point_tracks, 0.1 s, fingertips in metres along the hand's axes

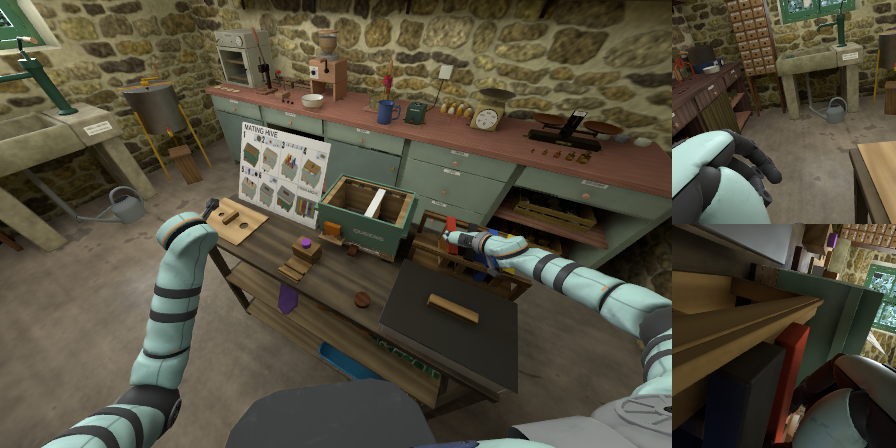R 390 37 767, 24 -15 96, -96 -20 20, 11, tips 13 22 104, 12 56 105, 6 37 56. L -355 33 577, -1 18 98, 99 10 -1, 23, tips 14 -14 91, 14 -64 91, 5 -36 62. Base. Head -6 45. Camera 1566, 0 -71 -71
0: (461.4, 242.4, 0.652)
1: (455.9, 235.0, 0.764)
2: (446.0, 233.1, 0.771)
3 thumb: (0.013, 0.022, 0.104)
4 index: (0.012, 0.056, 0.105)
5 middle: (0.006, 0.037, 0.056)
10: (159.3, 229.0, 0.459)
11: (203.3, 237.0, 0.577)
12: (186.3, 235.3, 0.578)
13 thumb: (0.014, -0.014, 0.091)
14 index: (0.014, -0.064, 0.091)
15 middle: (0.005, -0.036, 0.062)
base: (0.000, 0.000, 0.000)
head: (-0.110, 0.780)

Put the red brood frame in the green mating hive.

0: (462.0, 241.3, 0.649)
1: (454.5, 233.7, 0.762)
2: (448.2, 232.5, 0.767)
3 thumb: (0.016, 0.048, 0.094)
4 index: (0.017, 0.031, 0.095)
5 middle: (0.005, 0.037, 0.055)
10: (159.2, 229.0, 0.459)
11: (203.2, 237.0, 0.577)
12: (186.2, 235.3, 0.577)
14 index: (0.013, -0.065, 0.092)
